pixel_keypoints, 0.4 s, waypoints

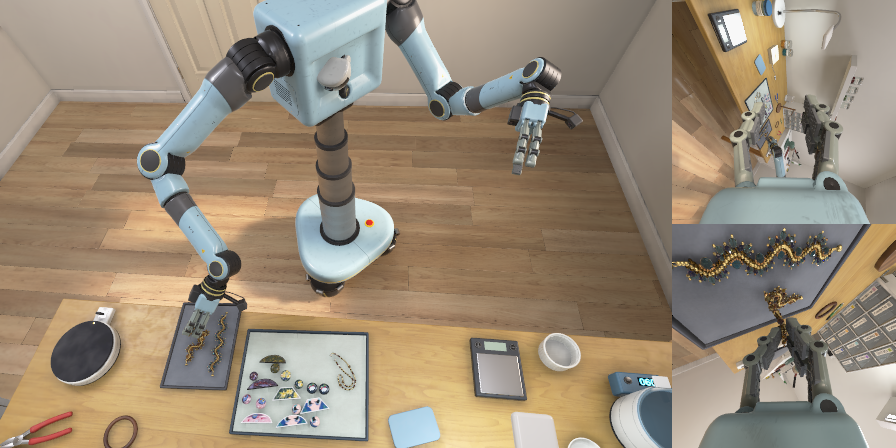R -399 295 1064, -48 82 30, 19 43 -88, 7. L 421 -131 879, -27 95 -14, -19 -19 -96, 50. Camera 1840, -6 -56 -83

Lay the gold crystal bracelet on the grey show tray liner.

R378595536363640534362647541 L693342499686405499678421499
